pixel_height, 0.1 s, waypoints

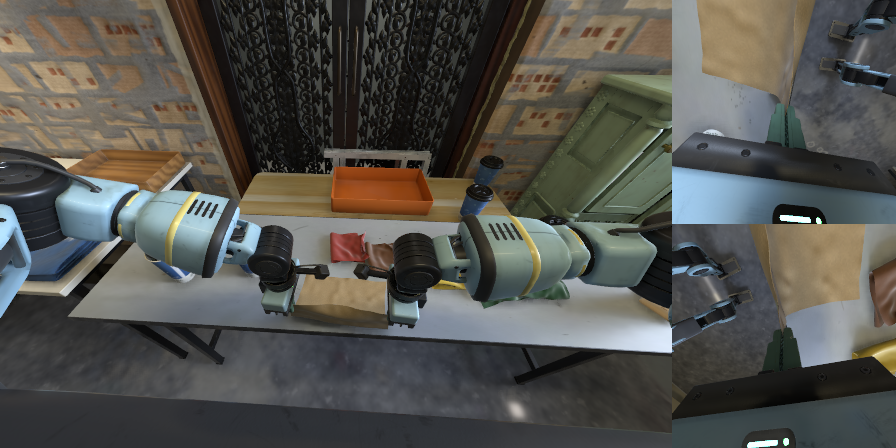R 129 510 215, 0 100 0, 13 0 99, 2. L -112 521 242, 0 100 -1, -13 -1 -99, 2. Base. Head 3 45. Camera 629, 0 71 71, 100 0 0

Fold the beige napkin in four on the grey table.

R391314118500500500503 L288304109500500500499 B500500499 E502500
